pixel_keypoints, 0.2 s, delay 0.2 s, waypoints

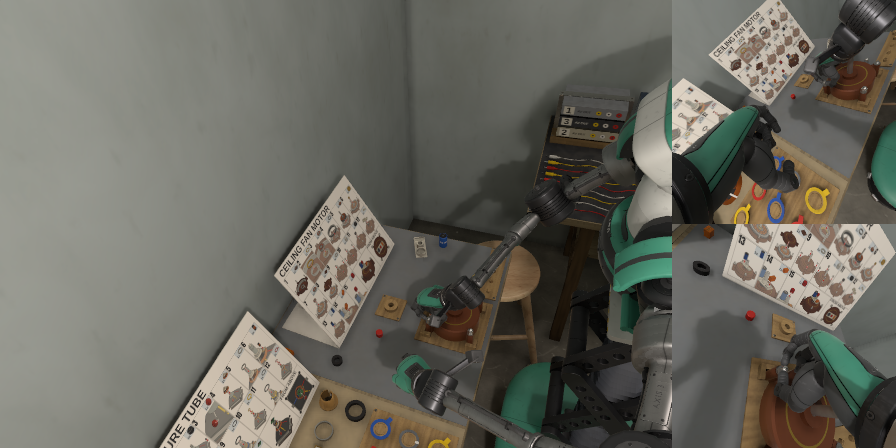R 255 264 1374, 13 71 69, -69 -43 58, 1, tips 17 35 106, 21 58 108, 7 44 63, -10 42 56, -22 42 51. L 196 355 1107, 29 62 73, 52 54 -66, 31, tips 16 -15 107, 16 -78 108, 6 -44 75, -10 -40 66, -22 -39 59. Base. Camera 1235, -13 -71 -70

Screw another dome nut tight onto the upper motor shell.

R590602500596642503585642497t501498500i500503500m500499501r500500500l501499501 L578704500593750502581727498t500501500i500500500m499500500r500499500l501500500 B500500499
